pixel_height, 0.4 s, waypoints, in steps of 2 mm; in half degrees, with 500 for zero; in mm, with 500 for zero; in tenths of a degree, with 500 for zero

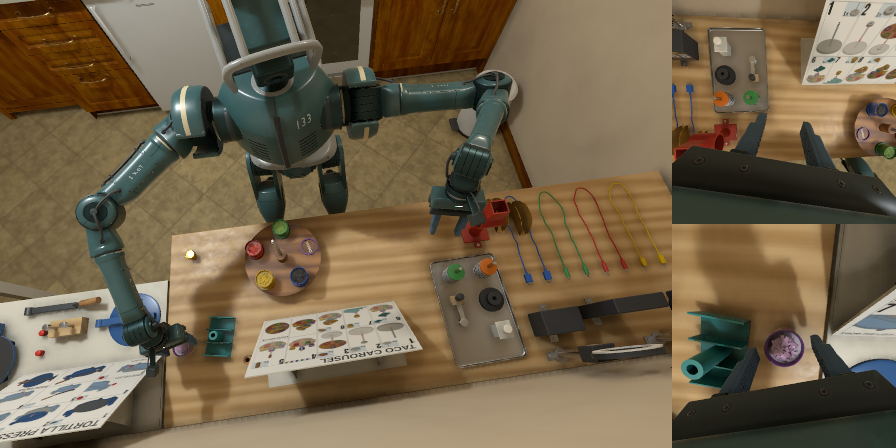R -489 1069 26, 5 99 -15, -93 -1 -38, 72. L 248 779 286, -3 94 -33, -100 0 10, 48. Base. Camera 1920, -2 93 36, 100 2 0

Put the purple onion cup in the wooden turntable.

R181346419500500500500 L444229571 B500500500
